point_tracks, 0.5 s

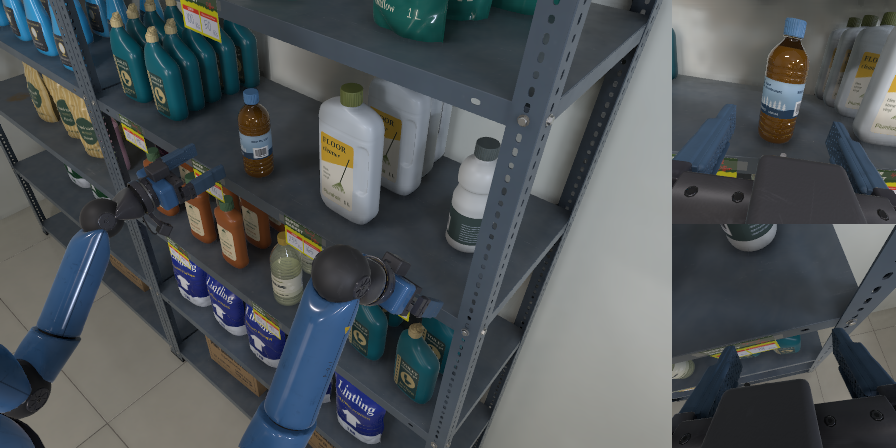R 119 109 851, 51 20 84, 71 46 -54, 94. L -267 -126 1057, 72 -52 46, 69 48 -54, 94. Camera 1944, 0 -75 -66
0: (375.5, 281.6, 0.751)
1: (381.6, 271.6, 0.882)
2: (436.2, 308.7, 0.821)
10: (151.0, 190.1, 1.002)
11: (219.3, 173.0, 1.026)
12: (188.0, 149.5, 1.087)

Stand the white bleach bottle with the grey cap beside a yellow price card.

0: (392.0, 220.3, 0.763)
1: (404.6, 204.7, 0.889)
2: (459.9, 236.6, 0.826)
10: (151.2, 190.1, 1.002)
11: (219.5, 173.0, 1.026)
12: (188.3, 149.5, 1.087)
